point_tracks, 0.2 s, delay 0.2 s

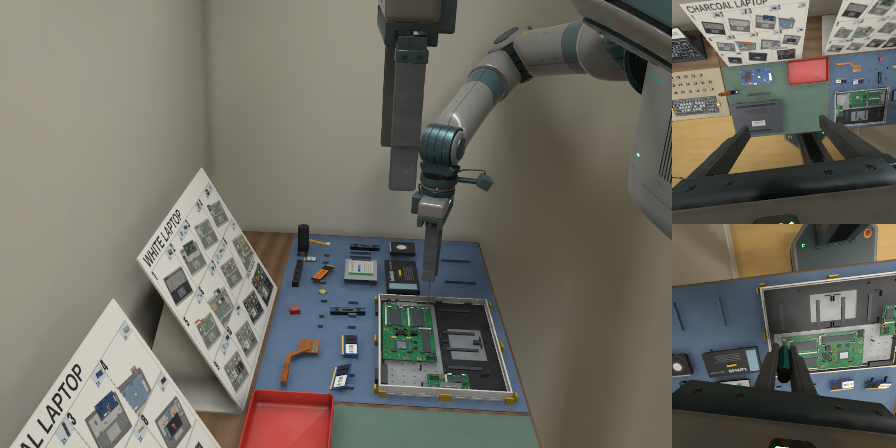R 184 94 1447, -3 92 39, -30 37 -88, 19. L 62 -70 746, -3 92 39, 0 -39 92, 128. Base. Camera 736, 3 -92 -39
0: (434.5, 214.2, 1.400)
1: (431.2, 266.8, 1.464)
2: (427.4, 275.2, 1.430)
10: (403.9, 31.9, 0.699)
11: (391.2, 133.2, 0.814)
12: (402.1, 178.0, 0.677)
base: (0.000, 0.000, 0.000)

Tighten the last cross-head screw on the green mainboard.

0: (434.2, 213.5, 1.399)
1: (434.0, 269.8, 1.449)
2: (424.4, 270.9, 1.443)
10: (403.5, 31.7, 0.699)
11: (391.0, 133.0, 0.814)
12: (401.7, 177.7, 0.678)
